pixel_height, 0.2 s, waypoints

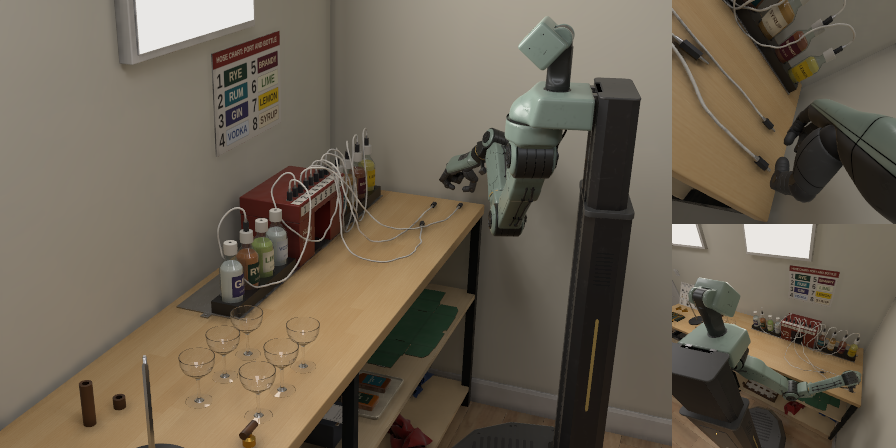R 433 1056 3018, 11 93 35, -90 -5 43, 12, tips 22 35 128, 24 79 130, 8 52 90, -13 48 80. Base. Camera 1125, 0 37 93, 100 0 0

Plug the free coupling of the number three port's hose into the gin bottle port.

R460194047506497491499t500500500i499500500m500500500r500500500 B500500499
